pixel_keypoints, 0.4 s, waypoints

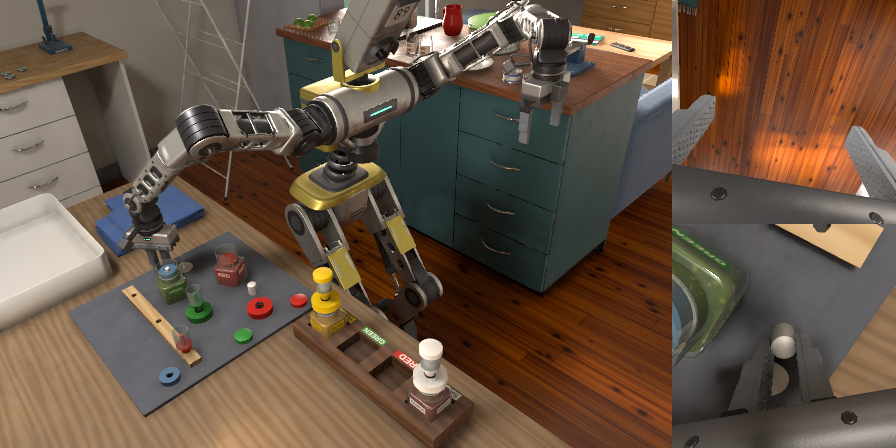R -435 111 1419, 8 83 56, -98 -5 20, 20. L 456 -213 1262, 8 83 56, 76 -41 51, 110. Base. Camera 894, -8 -83 -56

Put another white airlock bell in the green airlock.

R314500496332560496320558495 L708279500 B500500500
